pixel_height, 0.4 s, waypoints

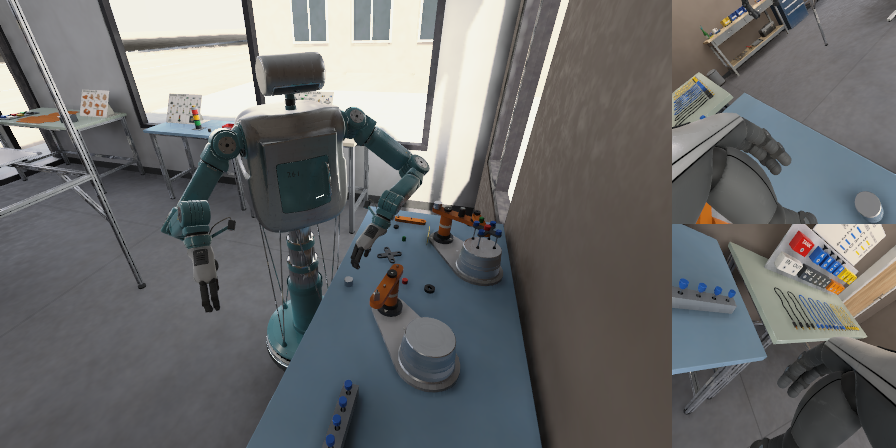R -332 599 622, 0 100 0, 26 0 -97, 59, tips 15 10 124, 21 84 125, 4 84 126. L 68 700 895, -14 98 10, 58 0 81, 54, tips 15 -12 124, 21 -82 126, 4 -81 125. Base. Camera 852, -1 53 85, 100 3 0

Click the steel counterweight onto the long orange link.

R214295253500500500501t500499500i500500500m500500500 L349268078503461508501i500499500m500501500 B500500500
